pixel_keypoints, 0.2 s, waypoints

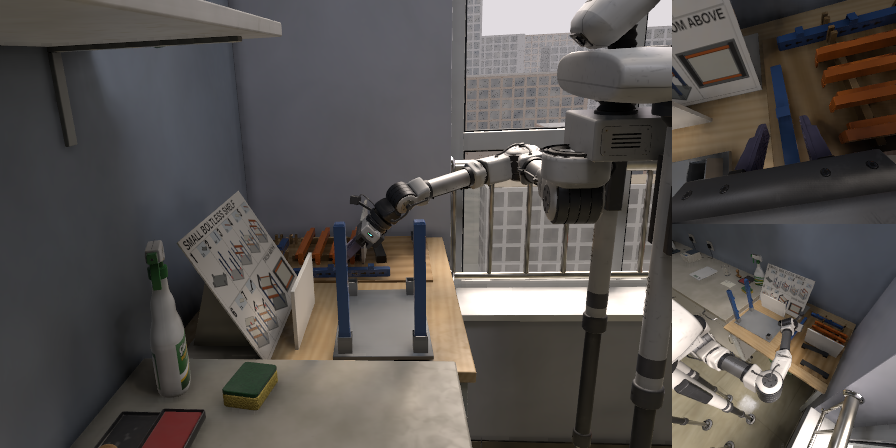R 22 86 1504, -67 69 27, 8 -29 95, 42. Base. Camera 579, -5 -96 -28

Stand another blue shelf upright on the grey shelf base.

R536501501
